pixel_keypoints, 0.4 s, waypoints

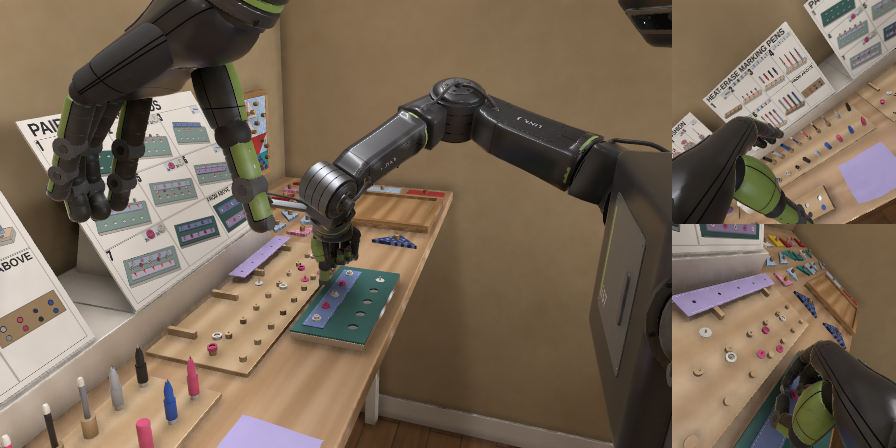R -16 98 904, 0 94 34, 10 -34 94, 2, tips 17 34 106, 18 58 108, 6 43 69, -10 41 61, -22 40 55. L -104 -13 351, 1 94 34, 94 11 -31, 96, tips 15 12 123, 21 -106 124, 4 -106 125, -13 -107 122, -28 -104 102. Base. Camera 435, 0 -94 -34

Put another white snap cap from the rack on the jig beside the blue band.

R513493476513595480512588475t500501499i500498499m500500500r500500500l500500500 L324184501422484501276459501 B500500500
